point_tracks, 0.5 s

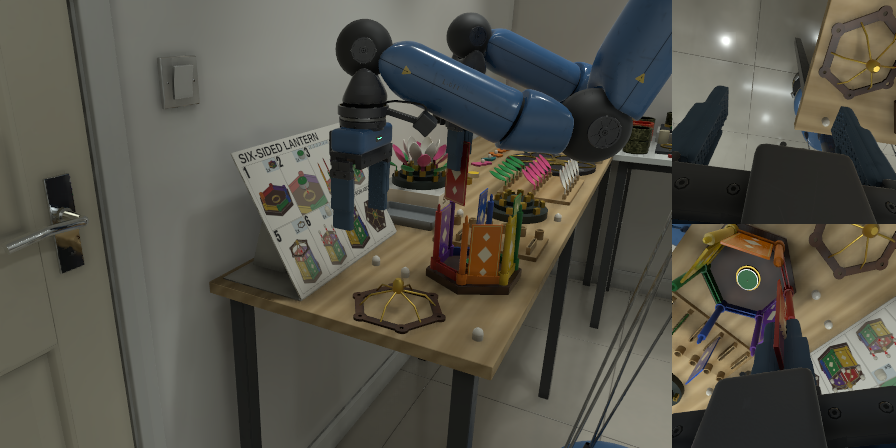R 226 -113 1026, -1 94 35, -89 15 -43, 6. L 37 -20 802, 0 94 34, 51 -29 81, 94. Base. Camera 489, 0 -94 -34
0: (462.4, 96.0, 0.984)
1: (462.2, 161.1, 1.031)
2: (450.9, 162.6, 1.020)
10: (361.9, 126.6, 0.762)
11: (378.0, 199.2, 0.849)
12: (340.6, 220.6, 0.756)
base: (0.000, 0.000, 0.000)

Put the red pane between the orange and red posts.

0: (460.7, 100.3, 0.985)
1: (460.6, 165.1, 1.032)
2: (450.5, 166.7, 1.021)
10: (362.2, 126.3, 0.762)
11: (378.3, 198.8, 0.849)
12: (341.0, 220.2, 0.757)
